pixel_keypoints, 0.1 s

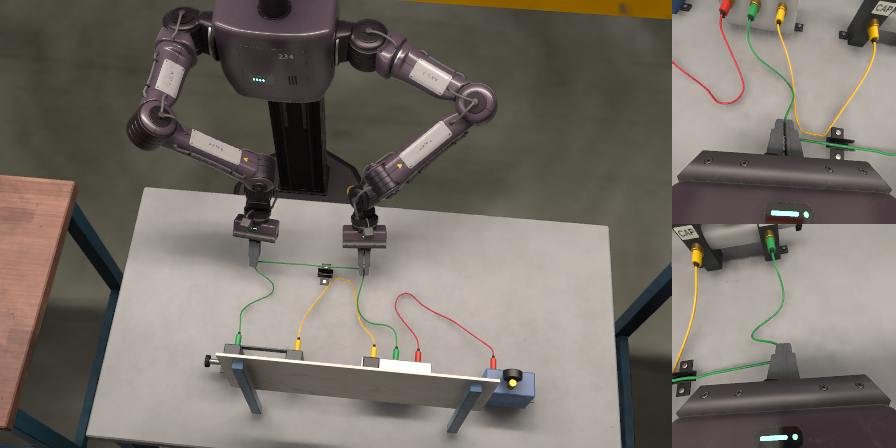R -215 98 2068, -11 90 41, -98 -16 9, 0. L 72 120 2055, 0 91 40, -100 0 1, 2. Base. Camera 1954, -1 -44 -90

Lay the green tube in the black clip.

R420493503420556503413554503 L528507503525569503531569503 B500500500
